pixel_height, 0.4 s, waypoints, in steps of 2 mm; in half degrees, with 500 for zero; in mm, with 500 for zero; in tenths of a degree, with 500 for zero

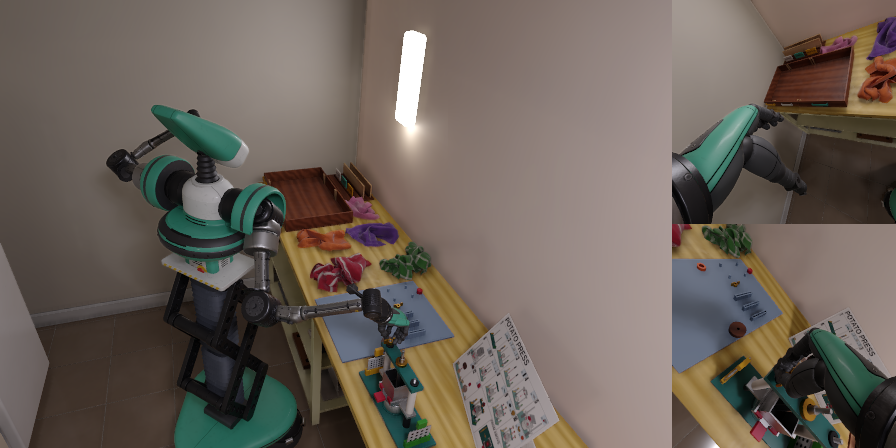R 199 1001 1008, 0 100 0, 77 0 64, 0, tips 16 41 121, 22 48 125, 3 57 127, -13 47 122, -27 49 109. L -469 795 1836, 0 100 0, -50 0 -87, 96, tips 15 12 123, 21 -106 124, 4 -106 125, -13 -107 122, -28 -104 102. Base. Camera 2044, 2 52 86, 100 -4 0

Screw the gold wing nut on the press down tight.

R388336520500536499500t502521491i497484492m501484494r500501500l499501500 L219157625500500500500 B500500500
